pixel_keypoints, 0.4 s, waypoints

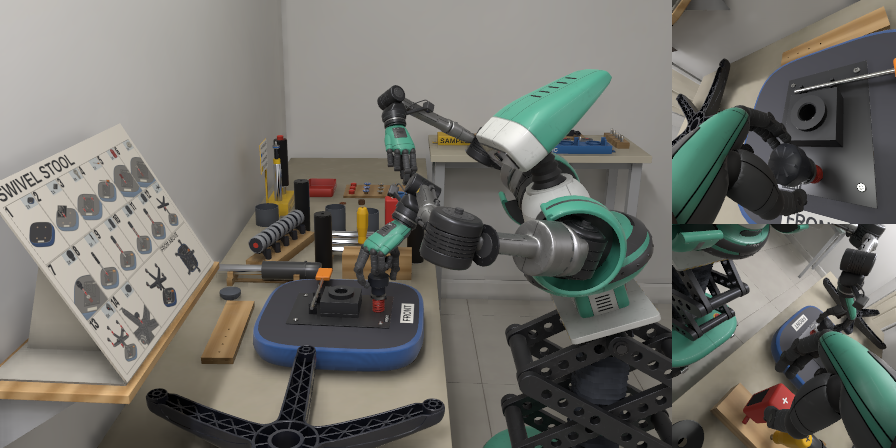R 187 -126 1913, 3 94 34, 16 33 -93, 41, tips 15 19 125, 24 74 125, 6 75 126, -10 40 66, -22 39 60. L 96 122 1605, 3 94 33, 91 -16 39, 56, tips 15 -11 124, 24 -82 126, 6 -82 125, -10 -41 66, -22 -39 59. Base. Camera 777, -2 -95 -32

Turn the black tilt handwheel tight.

R568363500565425498571432502t500500500i500500500r500501500l500500500 L541505498553576496528584501t500493500i500509500m500509500r500500500l500500500 B500500500
